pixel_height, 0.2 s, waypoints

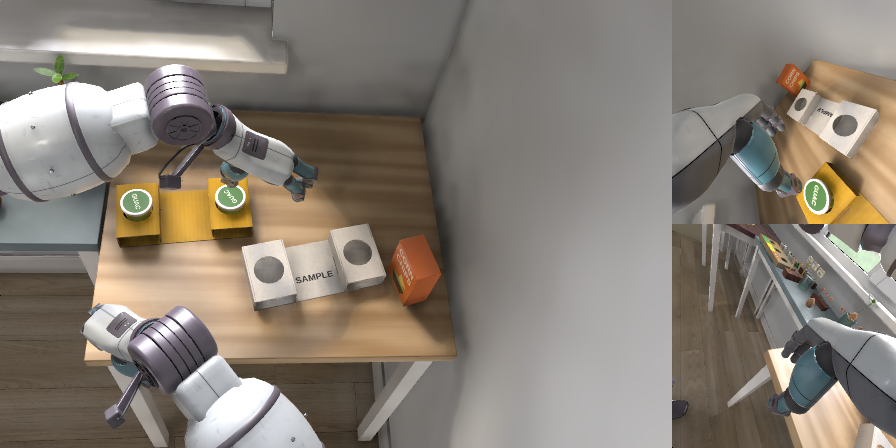R -206 995 324, 1 100 0, -76 0 64, 74, tips 22 11 153, 30 105 154, 6 106 154. L -8 903 603, 4 96 26, -99 1 10, 92, tips 21 -2 153, 30 -114 155, 6 -115 154. Base. Camera 1051, 11 86 51, 99 -12 0

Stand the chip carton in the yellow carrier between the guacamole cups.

R125357056500500500499t500500500i500499500m500500500 L289192155501519499510t500506500i500495500m500495500 B500500500
